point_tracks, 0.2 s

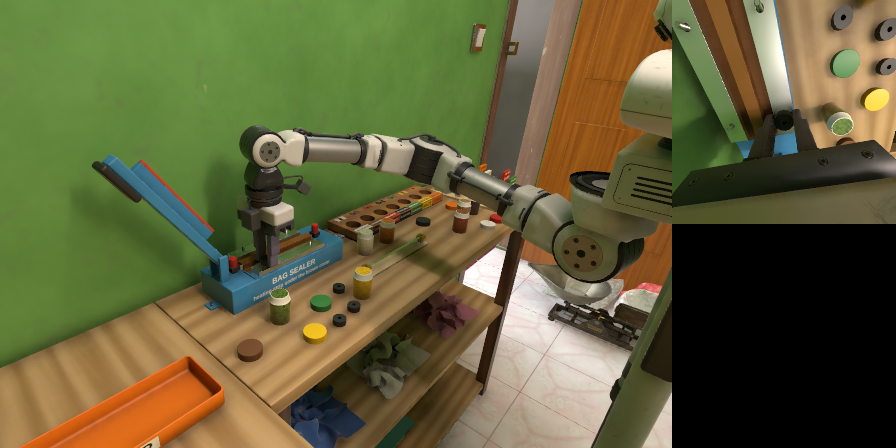R -137 66 822, -4 90 44, 76 31 -58, 25. Base. Camera 495, 4 -91 -42
0: (263.6, 200.3, 0.769)
1: (258.6, 252.2, 0.834)
2: (273.5, 260.2, 0.809)
base: (0.000, 0.000, 0.000)

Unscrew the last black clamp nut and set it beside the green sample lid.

0: (263.0, 200.6, 0.768)
1: (257.0, 255.4, 0.823)
2: (273.7, 257.8, 0.817)
